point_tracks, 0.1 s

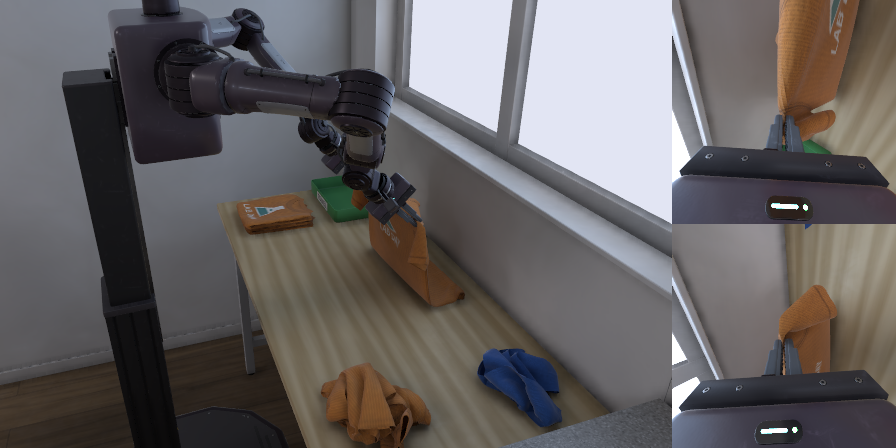R 189 -10 1391, 67 51 55, -66 74 12, 4. L 80 -151 1670, 67 50 55, -66 74 12, 4. Base. Camera 892, -1 -89 -45
0: (382.7, 191.9, 1.325)
1: (417.1, 215.1, 1.389)
2: (410.5, 222.4, 1.392)
10: (334.8, 146.6, 1.604)
11: (360.0, 173.6, 1.671)
12: (365.4, 167.3, 1.668)
base: (0.000, 0.000, 0.000)

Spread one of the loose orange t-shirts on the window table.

0: (370.2, 204.5, 1.327)
1: (404.7, 227.5, 1.391)
2: (399.1, 233.7, 1.394)
10: (324.7, 156.9, 1.606)
11: (350.6, 183.1, 1.673)
12: (355.6, 177.4, 1.671)
